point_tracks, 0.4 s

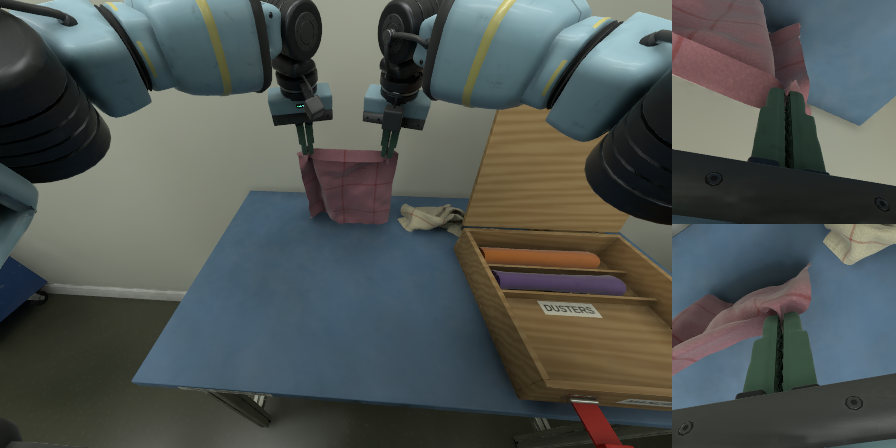R 112 -159 487, 3 55 84, 95 24 -20, 2. L -63 -169 496, 2 55 83, -99 14 -8, 2. Base. Head 5 42. Camera 449, 0 -74 -67
0: (397.8, 92.7, 0.386)
1: (381.6, 148.8, 0.489)
2: (391.8, 150.7, 0.484)
10: (298.2, 90.1, 0.396)
11: (301.5, 147.5, 0.495)
12: (311.5, 146.3, 0.497)
base: (0.000, 0.000, 0.000)
head: (0.086, 0.732)

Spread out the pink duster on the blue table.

0: (397.0, 111.5, 0.382)
1: (381.0, 167.4, 0.479)
2: (391.0, 169.2, 0.475)
10: (296.4, 108.2, 0.392)
11: (299.6, 165.5, 0.485)
12: (309.4, 164.6, 0.486)
head: (0.084, 0.732)
